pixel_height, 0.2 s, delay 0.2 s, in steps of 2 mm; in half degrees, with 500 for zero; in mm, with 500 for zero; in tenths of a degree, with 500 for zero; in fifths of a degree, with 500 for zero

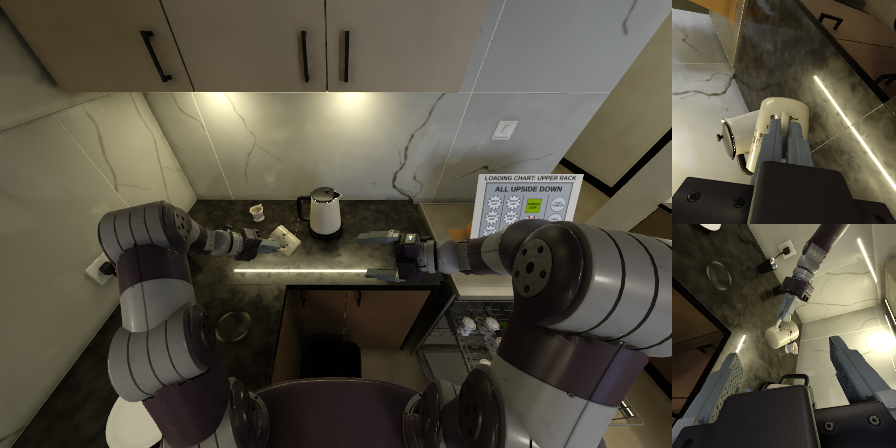R 76 432 346, -90 34 28, -26 -92 30, 93. L -206 574 498, 69 59 42, -55 80 -23, 9. Base. Head 0 43. Camera 1665, 0 68 73, 100 0 0

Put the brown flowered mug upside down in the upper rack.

R367255617493505501500 L296251577476514454491 B500500500
